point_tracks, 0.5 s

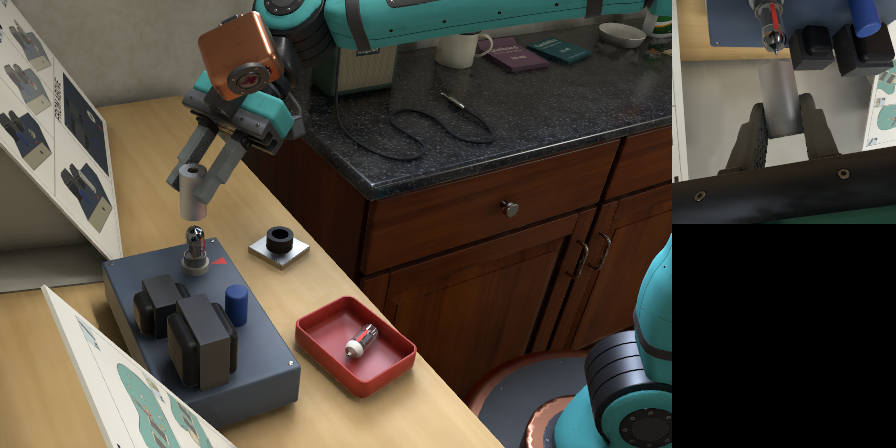R -155 -42 781, -49 84 -21, 83 38 -40, 28. Camera 1396, 10 -82 -57
0: (248.9, 93.8, 0.807)
1: (174.4, 175.6, 0.791)
2: (207.9, 191.8, 0.772)

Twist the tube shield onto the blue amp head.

0: (248.8, 102.1, 0.809)
1: (177.1, 185.2, 0.791)
2: (206.7, 199.3, 0.775)
